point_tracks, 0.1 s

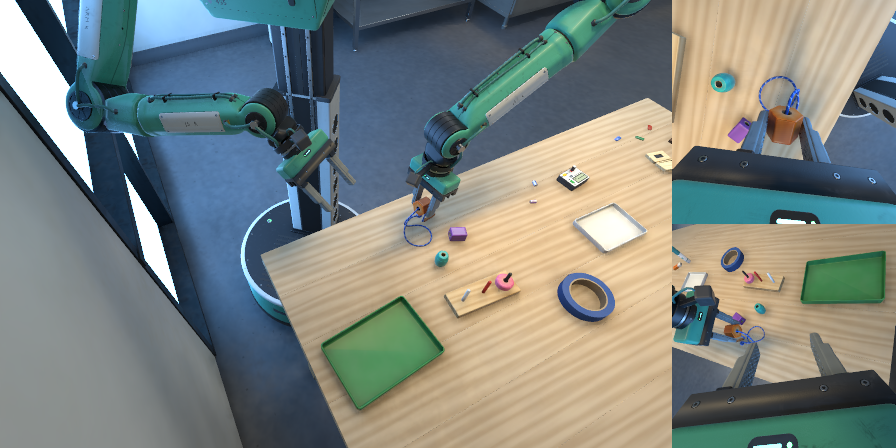R 4 -63 771, 64 67 38, -62 74 -26, 65. L 212 -44 919, -5 64 76, -58 -64 50, 39. Camera 816, 0 -60 -80
0: (296.6, 147.9, 0.725)
1: (349.5, 176.9, 0.782)
2: (323.8, 207.0, 0.760)
10: (435.0, 167.2, 0.827)
11: (414.1, 197.2, 0.934)
12: (431.1, 212.3, 0.904)

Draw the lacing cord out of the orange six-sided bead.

0: (302.7, 147.2, 0.733)
1: (356.1, 173.0, 0.789)
2: (333.9, 204.1, 0.763)
10: (442.0, 157.3, 0.800)
11: (418.6, 190.1, 0.903)
12: (431.5, 204.1, 0.877)
